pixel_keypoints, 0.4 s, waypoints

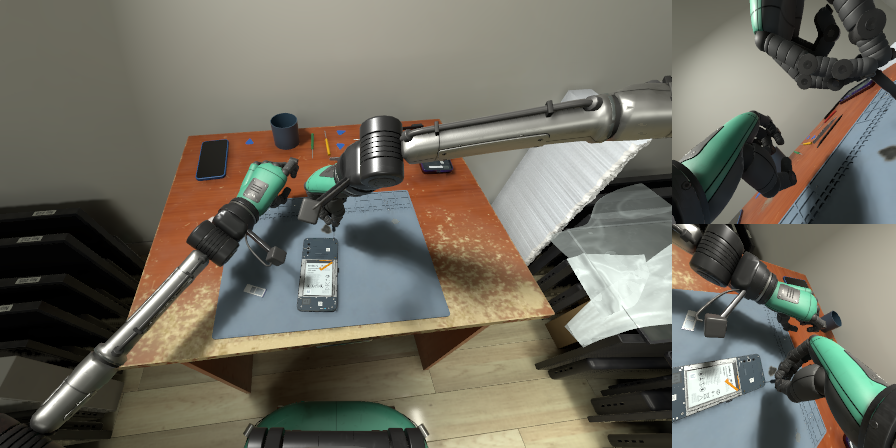R -10 -10 520, 11 60 79, -70 -52 49, 0, tips 13 38 125, 21 48 122, 4 54 123, -9 33 67, -19 34 62. L -97 -92 613, 26 -20 94, -38 88 29, 10, tips 17 -29 107, 18 -65 108, 6 -43 74, -10 -40 66, -21 -40 60. Base. Head 0 44. Camera 1258, 0 -60 -80

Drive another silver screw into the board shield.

R489423487503492504489490492t498508497i500499500m501495498r500500500l501500500 L428442501453444499456429502t500500500i500501500m500500500r500500499l500500500 B500500500 E500500
